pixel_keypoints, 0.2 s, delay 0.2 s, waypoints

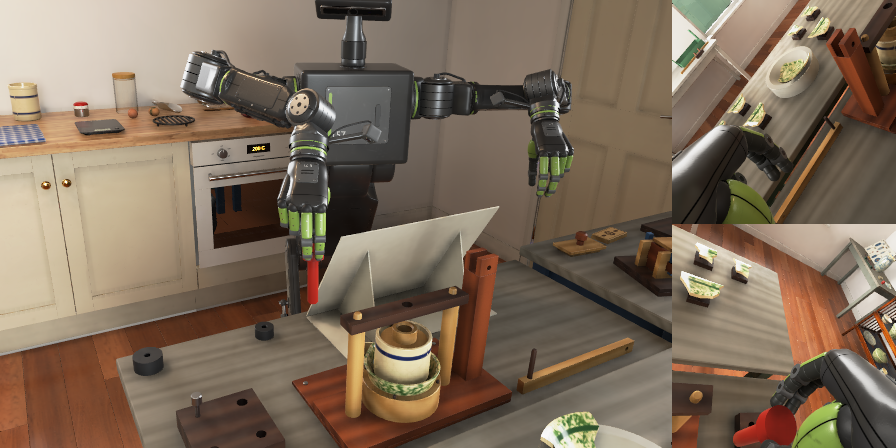R -35 37 948, -3 93 38, -3 38 -93, 28, tips 16 24 124, 24 67 125, 7 68 125, -10 43 56, -22 42 51. L 437 -83 1270, -3 93 37, -5 -37 93, 54, tips 15 -12 124, 24 -81 126, 6 -82 125, -10 -40 66, -22 -39 60. Base. Camera 1483, 3 -93 -37

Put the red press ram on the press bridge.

R535403503530503496531516511t501517496i498491498m500490497r500501500l501499501 L708360500694433498705448503t500500500i500500500m500499500r500500500l500500500 B501500500
